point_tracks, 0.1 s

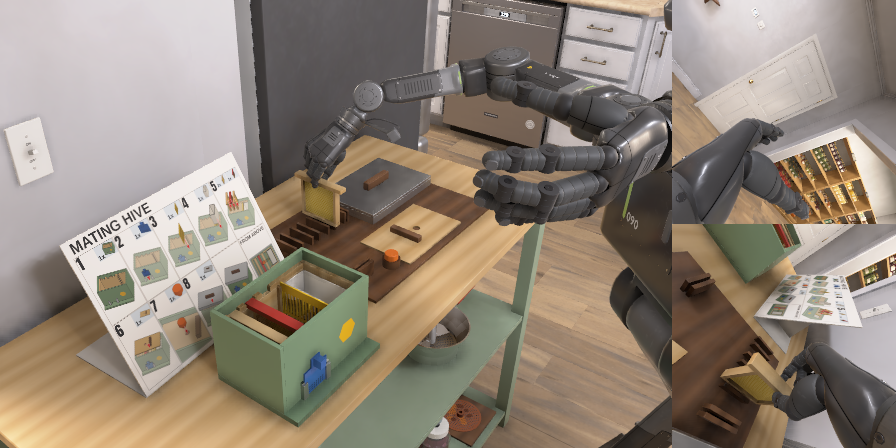R -38 -99 1573, -28 66 69, -63 42 -65, 6, tips 15 31 124, 15 61 125, 7 44 68, -10 40 60, -21 40 54. L 130 -78 538, -97 -24 9, 23 -65 73, 96, tips 15 12 123, 21 -106 124, 4 -106 125, -13 -107 122, -28 -104 102. Camera 889, 0 -85 -53
0: (333.2, 141.1, 1.490)
1: (322.3, 177.8, 1.582)
2: (315.0, 182.1, 1.565)
3: (0.015, 0.031, 0.124)
4: (0.015, 0.061, 0.125)
5: (0.007, 0.044, 0.068)
6: (-0.010, 0.040, 0.060)
7: (-0.021, 0.040, 0.054)
10: (654.2, 158.8, 0.527)
11: (503.7, 87.0, 0.580)
12: (496.0, 167.4, 0.496)
13: (0.015, 0.012, 0.123)
14: (0.021, -0.106, 0.124)
15: (0.004, -0.106, 0.125)
16: (-0.013, -0.107, 0.122)
17: (-0.028, -0.104, 0.102)

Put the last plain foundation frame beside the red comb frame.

0: (332.7, 132.6, 1.464)
1: (320.8, 170.9, 1.554)
2: (315.1, 174.1, 1.541)
3: (0.016, 0.046, 0.119)
4: (0.018, 0.047, 0.120)
5: (0.007, 0.044, 0.065)
6: (-0.010, 0.040, 0.058)
7: (-0.021, 0.040, 0.053)
10: (654.2, 158.8, 0.527)
11: (503.7, 87.0, 0.580)
12: (496.0, 167.5, 0.496)
